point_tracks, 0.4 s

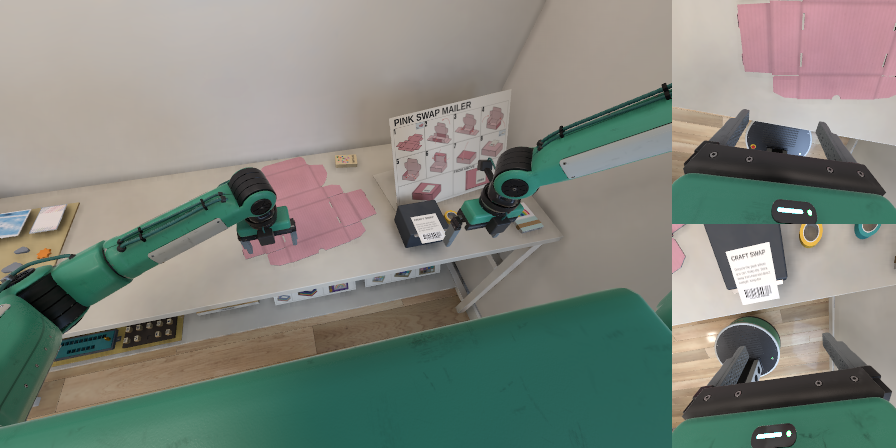R 321 29 676, 0 57 82, 98 -17 12, 110. L -159 50 713, -1 53 85, 97 -19 13, 100. Base. Head -12 55. Camera 1547, 0 -57 -82
0: (493.7, 203.4, 0.578)
1: (445.0, 240.1, 0.669)
2: (495.5, 230.5, 0.684)
10: (261.4, 216.8, 0.612)
11: (295.0, 238.5, 0.721)
12: (247.0, 247.8, 0.706)
base: (0.000, 0.000, 0.000)
head: (-0.209, 0.959)

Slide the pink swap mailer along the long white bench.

0: (494.0, 203.3, 0.580)
1: (445.4, 239.9, 0.670)
2: (495.8, 230.4, 0.686)
10: (284.2, 197.3, 0.676)
11: (306.4, 210.8, 0.799)
12: (267.3, 220.3, 0.778)
